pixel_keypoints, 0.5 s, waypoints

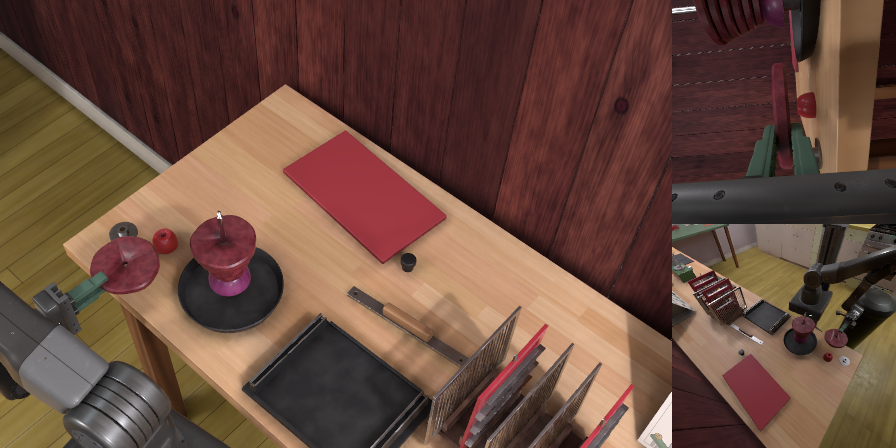R -435 109 1639, 70 -56 44, -1 62 79, 14. Base. Camera 1420, 0 -61 -79

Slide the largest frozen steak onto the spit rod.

R205518416275482404278494399
